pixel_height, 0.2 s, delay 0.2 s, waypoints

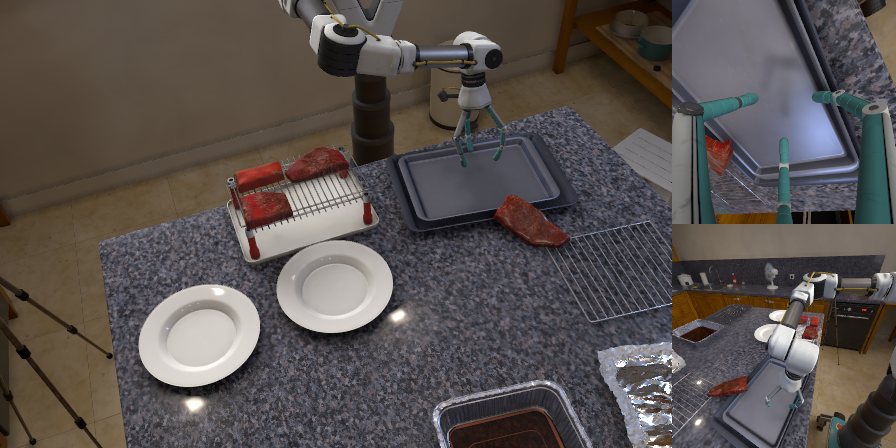R 290 1220 1368, 8 96 -28, 77 12 63, 85, tips 0 -48 199, 44 26 199, -41 24 199. Base. Camera 1258, -5 73 68, 100 7 0

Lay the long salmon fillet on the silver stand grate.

R476155037500500500507t500500500i508505501m500500500 B500501500
